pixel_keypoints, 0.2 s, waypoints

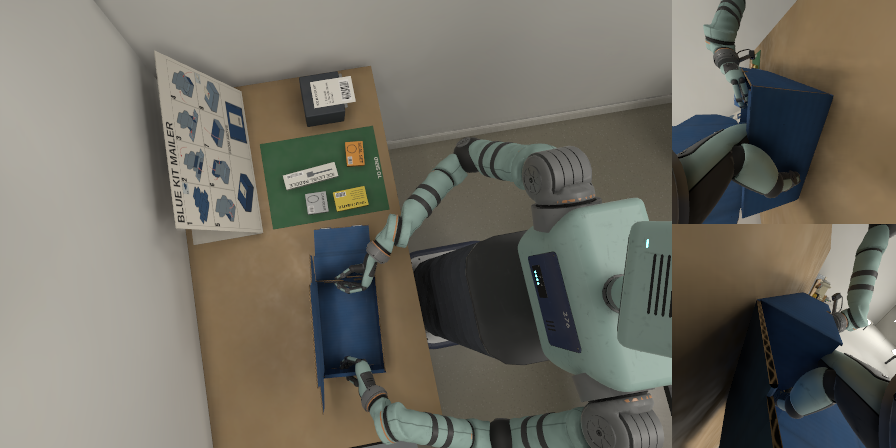R 9 149 1144, -93 20 31, 15 97 -18, 0, tips 13 33 104, 18 42 105, 2 43 104. L 27 378 1140, -58 18 79, 8 98 -16, 5, tips 13 -30 104, 18 -47 105, 4 -47 105. Base. Camera 1209, 2 -16 -99

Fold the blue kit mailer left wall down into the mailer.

R545572504501578503502589503t505529484i497478488m501493496 L539721509510721509509710508t501487496i499507497m500505498 B500500500
